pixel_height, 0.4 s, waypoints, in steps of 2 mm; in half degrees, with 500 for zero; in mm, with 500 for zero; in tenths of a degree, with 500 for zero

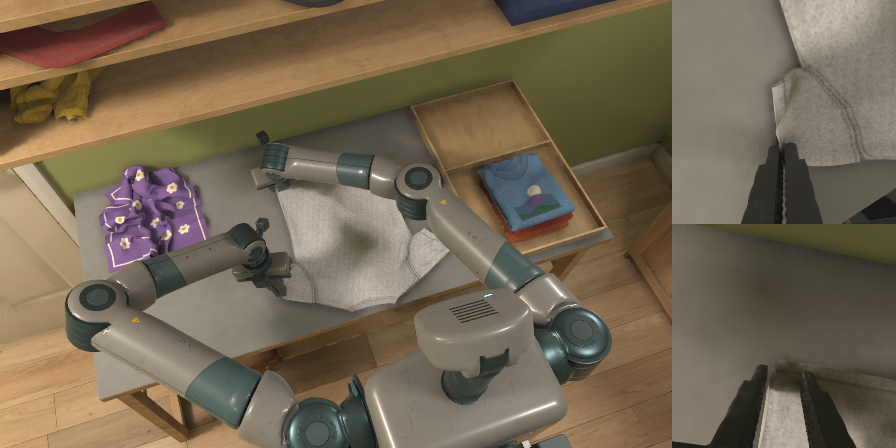R -163 1357 887, -7 93 35, 94 -5 33, 34. L -149 1367 577, 20 98 0, 98 -20 -1, 4. Base. Camera 2191, -1 87 49, 100 1 0

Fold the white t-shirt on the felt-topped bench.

R278185410500500500500 L279290412500500500501 B500500500
